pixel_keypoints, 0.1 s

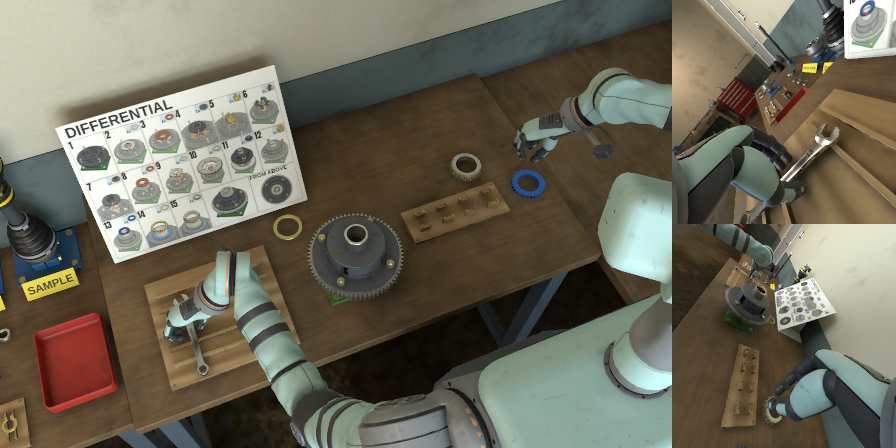R 359 -124 1216, 1 52 85, -97 -19 13, 0, tips 12 30 105, 13 48 106, 5 37 63. L -278 199 1239, -5 55 84, 93 -28 24, 26, tips 13 -20 104, 18 -59 105, 3 -58 105. Base. Camera 1180, -1 -52 -85

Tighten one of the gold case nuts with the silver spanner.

R707335500t500501500i500500500m500500500 L345613503367649504341661503t500500500i500501500m500501500 B500500500
